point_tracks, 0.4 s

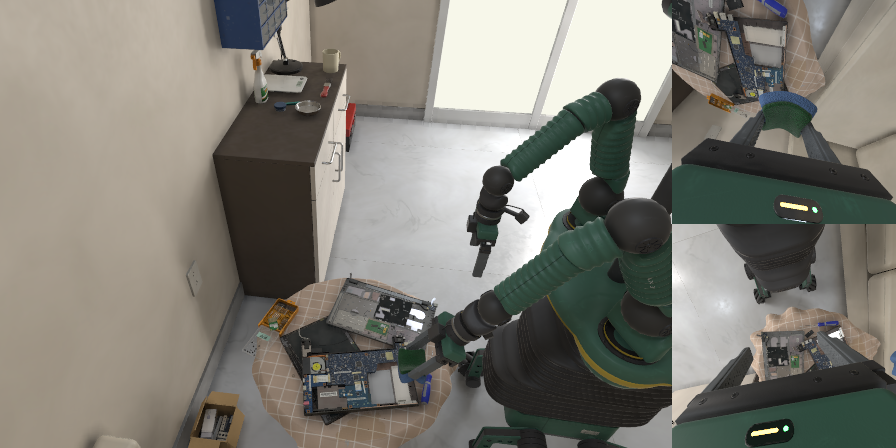R 390 91 1249, 1 75 66, -17 66 -74, 110. L 190 333 1095, -56 60 57, -5 66 -75, 63. Base. Camera 1742, 0 -75 -66
0: (484.5, 223.7, 1.169)
1: (473.8, 239.9, 1.297)
2: (476.8, 273.1, 1.201)
10: (447.5, 337.2, 1.027)
11: (414.2, 375.1, 1.065)
12: (411.4, 344.8, 1.126)
base: (0.000, 0.000, 0.000)

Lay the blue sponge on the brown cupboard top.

0: (484.6, 223.6, 1.169)
1: (473.7, 239.9, 1.297)
2: (476.8, 273.1, 1.201)
10: (460.3, 308.9, 0.970)
11: (423.4, 348.3, 1.010)
12: (421.9, 318.5, 1.071)
